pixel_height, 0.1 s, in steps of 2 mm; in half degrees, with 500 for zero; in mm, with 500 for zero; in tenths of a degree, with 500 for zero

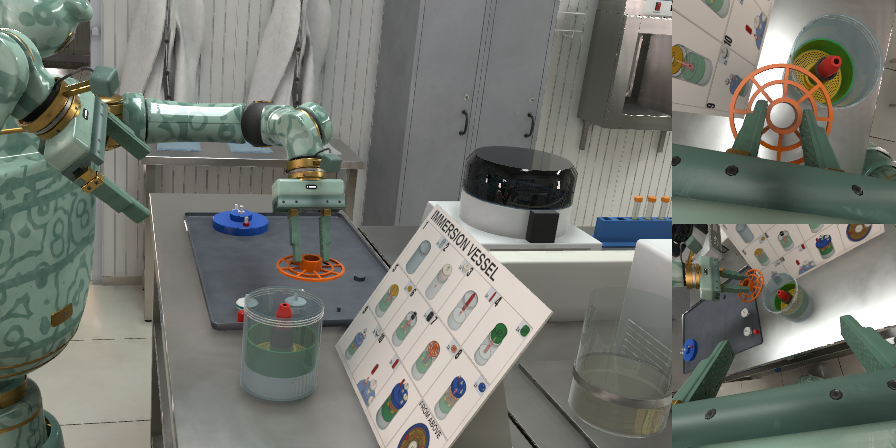R -219 281 957, 62 65 43, 20 40 -90, 110. L 0 460 1218, 13 88 -47, -97 1 -26, 34. Base. Camera 1522, 3 31 95, 100 -9 0

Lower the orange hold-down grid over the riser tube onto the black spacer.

R136178620 L302261531500500500466
